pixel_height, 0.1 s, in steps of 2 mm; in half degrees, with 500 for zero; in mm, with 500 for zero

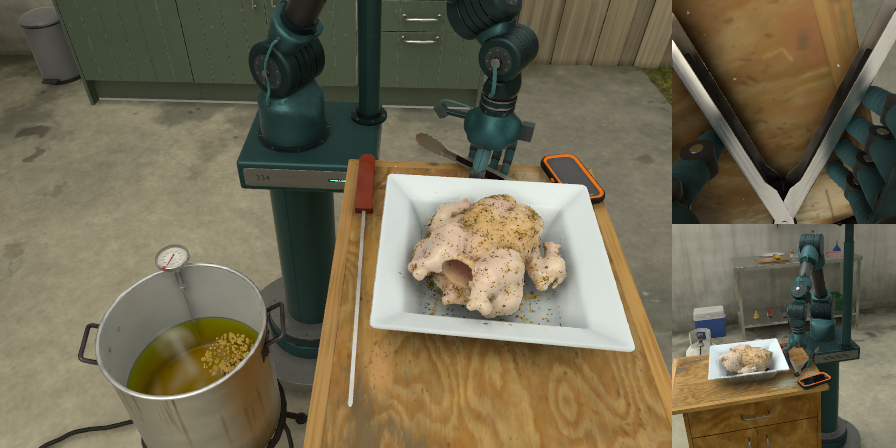R 254 649 839, -3 100 1, 43 0 90, 88, tips 0 -55 143, 35 62 146, 12 54 146, -12 49 147, -35 44 147. Camera 1534, -2 67 74, 100 3 0

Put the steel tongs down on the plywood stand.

R481174442500500500506t500495499i500501500m500501500r500504499l500507499
